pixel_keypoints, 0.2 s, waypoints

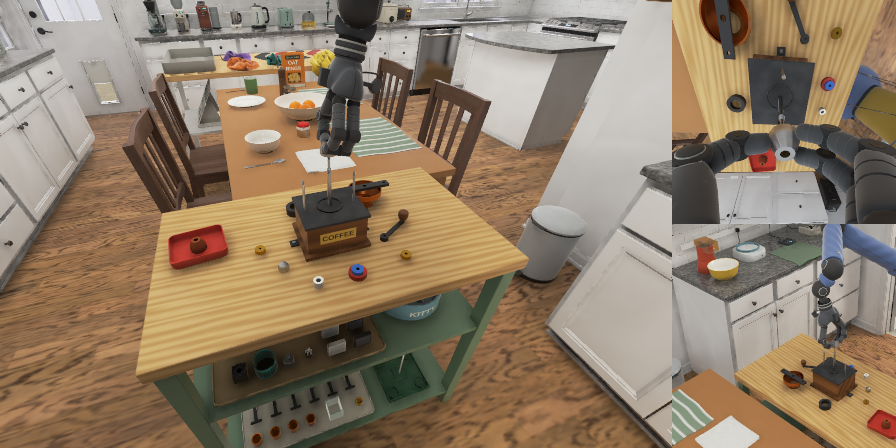R -15 -159 661, -22 85 47, 33 52 -78, 26, tips 0 -26 159, 15 22 161, -15 22 161. Base. Head -3 38. Camera 526, 0 -79 -62

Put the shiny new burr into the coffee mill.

R505305508490388499494396516t500517491i500484492m500485493 B500500500 E501500
